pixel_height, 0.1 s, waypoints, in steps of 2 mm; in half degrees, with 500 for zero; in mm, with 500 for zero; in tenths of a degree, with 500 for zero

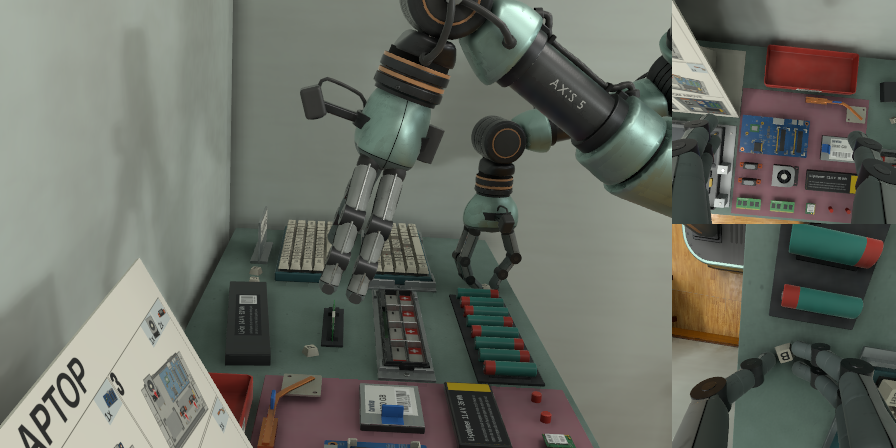R 266 439 1332, 0 100 0, -98 0 -21, 16, tips 0 -17 145, 12 16 146, -12 16 146. L 16 217 717, -31 95 -1, -3 0 100, 126, tips 0 75 145, 12 -74 147, -12 -74 147. Base. Camera 1255, 1 26 97, 100 -5 0

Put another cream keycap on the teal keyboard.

R484280408500500500492t500504500i500495500m500496500 L342252519500500499500 B500500500
